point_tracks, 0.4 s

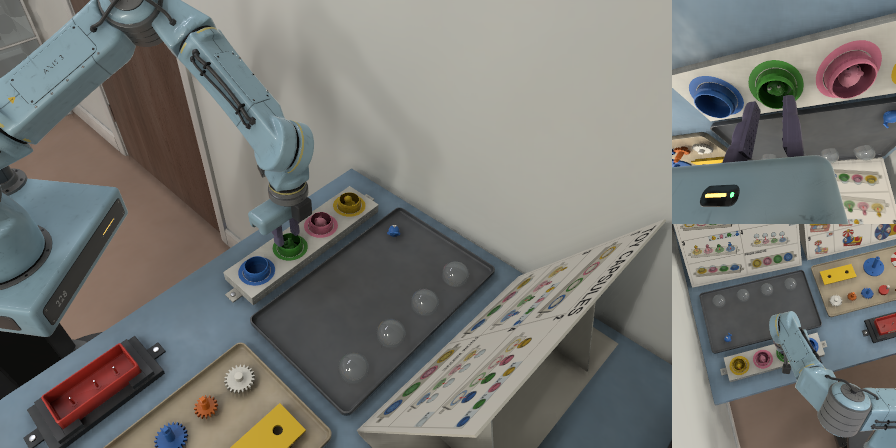R -82 11 942, 1 70 71, 70 -51 49, 28. Base. Camera 742, -1 -70 -71
0: (286.3, 180.0, 0.856)
1: (281.7, 235.6, 0.930)
2: (300.9, 222.3, 0.954)
base: (0.000, 0.000, 0.000)

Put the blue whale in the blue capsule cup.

0: (289.0, 174.6, 0.840)
1: (284.1, 231.6, 0.914)
2: (303.5, 218.2, 0.938)
